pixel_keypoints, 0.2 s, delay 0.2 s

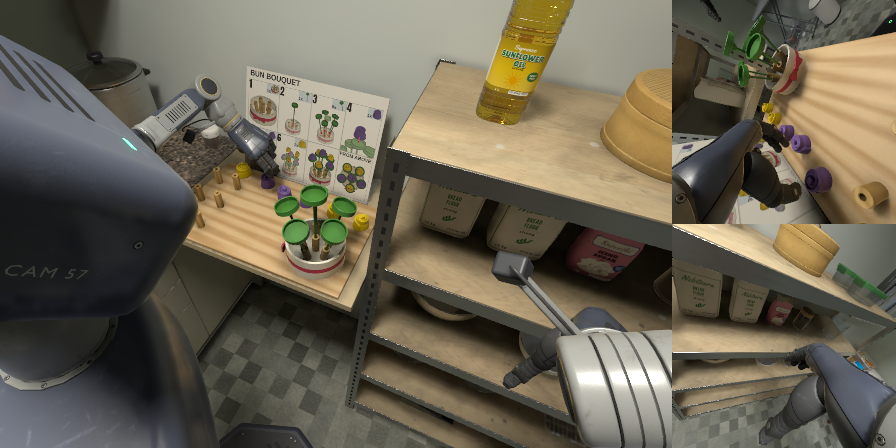R 260 161 430, -6 56 83, 86 -39 33, 96, tips 15 -12 123, 21 106 124, 4 106 125, -13 107 122, -28 104 102. L -199 -160 967, 23 42 88, -73 -52 44, 54, tips 15 -12 124, 24 -81 125, 6 -81 126, -10 -40 66, -21 -39 60. Base. Camera 699, 3 -69 -72

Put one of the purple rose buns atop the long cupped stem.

R777647500675730500736658500t500500500 L410380547421410539437424547t500500500i500500500m500500500r500500500l500500500 B500500500
